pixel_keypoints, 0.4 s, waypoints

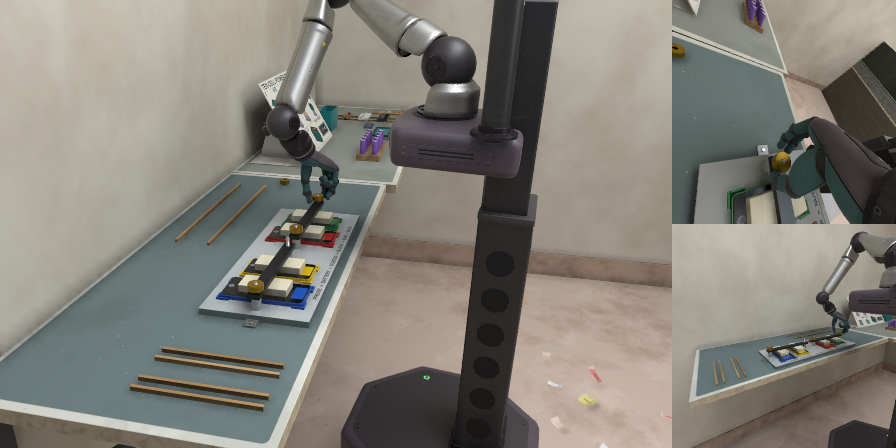R -46 -72 1479, -1 92 39, 75 -25 61, 36, tips 15 21 125, 24 72 125, 7 73 126, -10 41 66, -21 39 60. Base. Camera 573, 1 -92 -39

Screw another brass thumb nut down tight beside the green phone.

R481388499479461496481452503t500500500i500500500m500500500r500500500l500500500
